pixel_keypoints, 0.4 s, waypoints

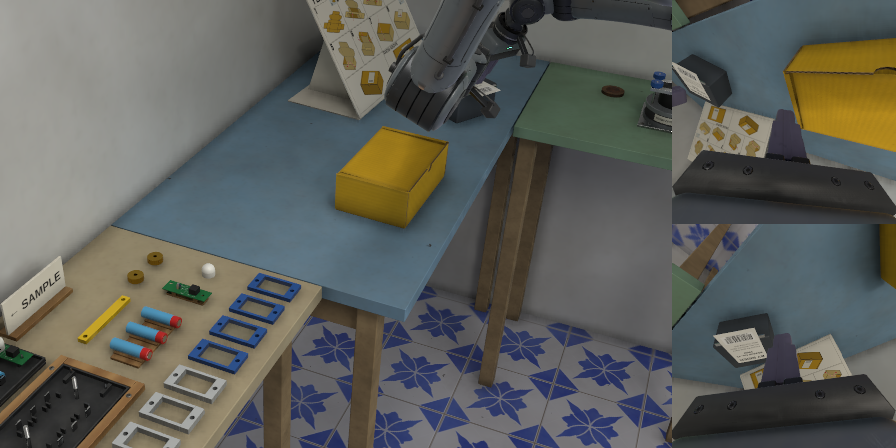R 305 -319 1908, -36 58 73, -77 26 -58, 0. L 197 -217 1757, -16 35 92, -74 58 -35, 0. Base. Camera 913, 4 -84 -54

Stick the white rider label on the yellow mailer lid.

R684249510658293516640283513 L614292500 B500500500
